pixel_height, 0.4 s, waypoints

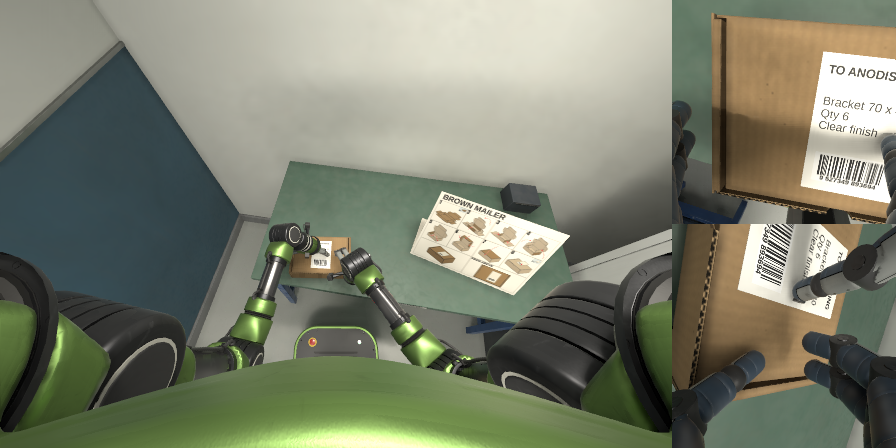R 22 884 319, -26 74 62, -28 -67 68, 27, tips 0 -23 145, 12 22 147, -12 22 146. L -114 888 345, -15 98 15, 99 15 -1, 126, tips 0 81 143, 12 -74 147, -12 -74 147. Base. Head 0 62. Camera 981, 0 88 47, 100 0 0

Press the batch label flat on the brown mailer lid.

R341259089500500500525t500475503i500500500m500501500 L305264086499501503495t500492503i500501500m500500500 B500500500
